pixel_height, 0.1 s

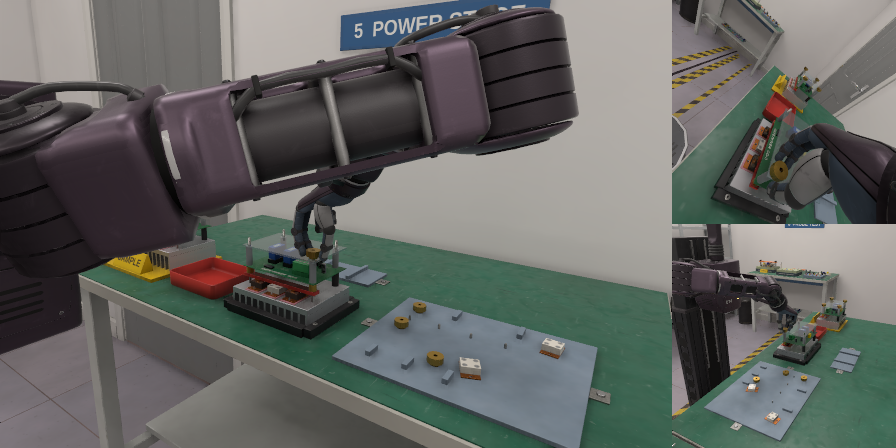R -27 200 633, 1 100 0, -69 1 72, 23, tips 12 22 104, 21 58 105, 5 57 105, -9 35 48, -19 35 44. Base. Camera 324, 1 24 97, 100 -2 0

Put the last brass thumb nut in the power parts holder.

R313250125501542501502t500499500i499500500m500500500r500498504l501499504 B500500500
